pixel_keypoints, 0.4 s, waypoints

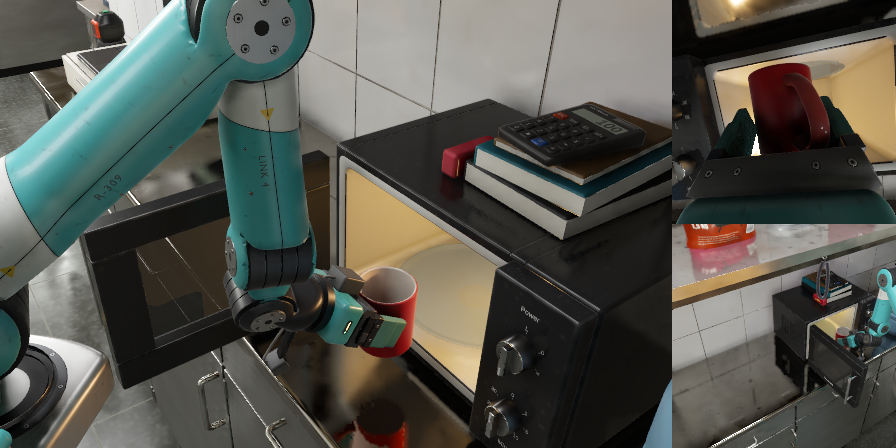R 46 116 833, 69 21 69, -56 -45 69, 77. Camera 682, 0 -84 -54

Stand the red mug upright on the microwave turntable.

R478611507564656511524603502
